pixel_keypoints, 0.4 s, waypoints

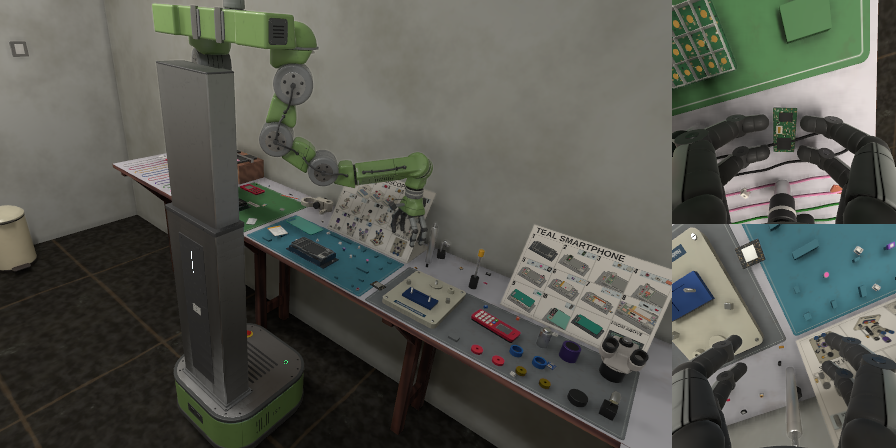R 248 40 1450, -7 89 45, -44 -43 79, 92, tips 18 -54 146, 18 54 146, -18 54 146, -18 -54 146. L -662 -148 1990, -7 89 45, -84 19 -51, 30, tips 19 23 130, 18 -23 131, -18 -23 131, -18 23 131. Base. Camera 807, 7 -89 -45

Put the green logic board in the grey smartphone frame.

R575469500580528497560504503t500499500i500500500m500500500r500500500 L360420502356457502367454502t500500500i500500500m500499500r500501500 B500500500
